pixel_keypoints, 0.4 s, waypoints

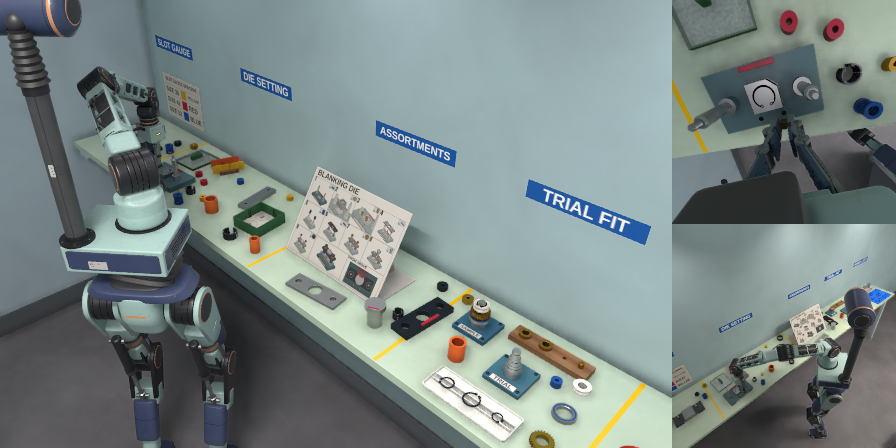R -672 -210 2232, -1 85 53, 75 36 -56, 12. Base. Camera 1089, 0 -85 -53

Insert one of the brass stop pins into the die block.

R317375503320418501324420504 B500500500
